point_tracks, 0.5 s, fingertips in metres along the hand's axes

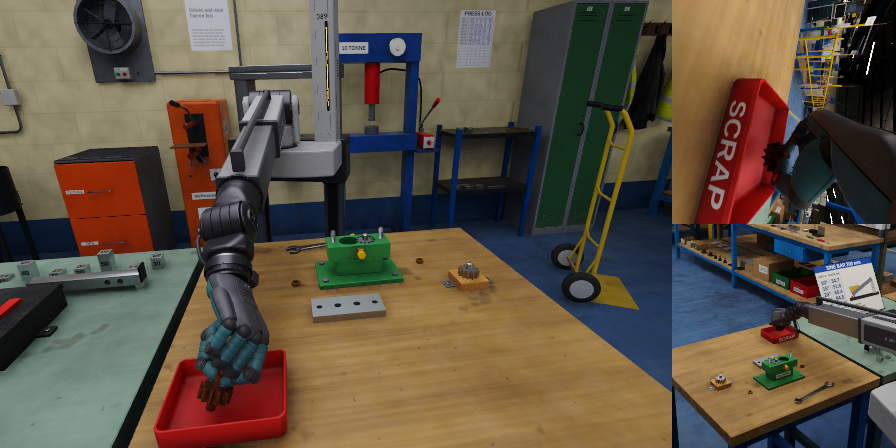R -152 202 449, -42 85 -32, 81 20 -55, 0, tips 18 37 104, 19 59 104, 7 32 70, -8 28 65, -17 31 57. Base. Camera 394, -2 -93 -36
0: (259.1, 297.8, 0.487)
1: (206.9, 383.3, 0.454)
2: (217.0, 390.5, 0.443)
3 thumb: (0.018, 0.037, 0.104)
4 index: (0.019, 0.059, 0.104)
5 middle: (0.007, 0.032, 0.070)
6 ring: (-0.008, 0.028, 0.065)
7 little: (-0.017, 0.031, 0.057)
base: (0.000, 0.000, 0.000)

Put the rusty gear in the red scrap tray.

0: (260.7, 309.7, 0.494)
1: (209.4, 394.7, 0.461)
2: (219.6, 402.2, 0.450)
3 thumb: (0.019, 0.045, 0.099)
4 index: (0.021, 0.051, 0.100)
6 ring: (-0.008, 0.028, 0.063)
7 little: (-0.016, 0.031, 0.058)
